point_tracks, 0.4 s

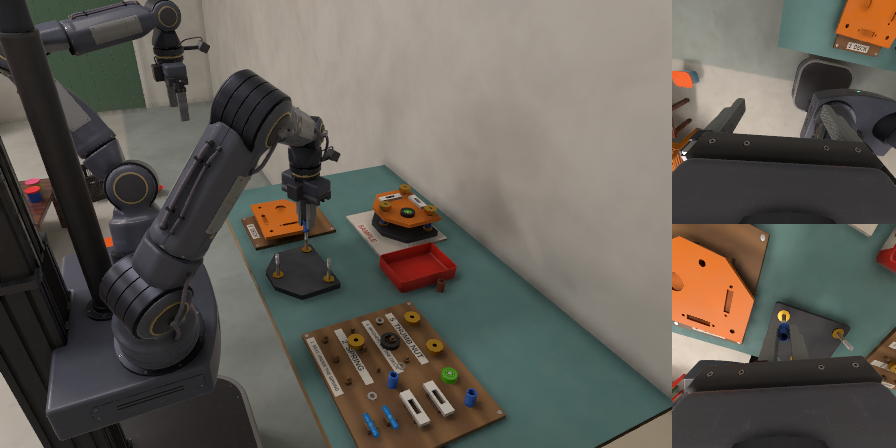R -70 -6 1068, -2 84 54, 77 36 -53, 16. L -405 -297 1165, -2 84 54, 49 48 -73, 110. Base. Camera 663, 2 -84 -54
0: (304.6, 175.0, 1.003)
1: (300.0, 217.9, 1.078)
2: (311.2, 223.3, 1.059)
10: (169.5, 59.6, 1.099)
11: (184.1, 115.7, 1.117)
12: (172.0, 100.7, 1.212)
base: (0.000, 0.000, 0.000)

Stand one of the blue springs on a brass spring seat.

0: (304.8, 187.2, 1.019)
1: (300.7, 228.8, 1.093)
2: (310.9, 233.9, 1.076)
10: (169.5, 59.8, 1.099)
11: (184.2, 115.8, 1.117)
12: (172.1, 100.8, 1.212)
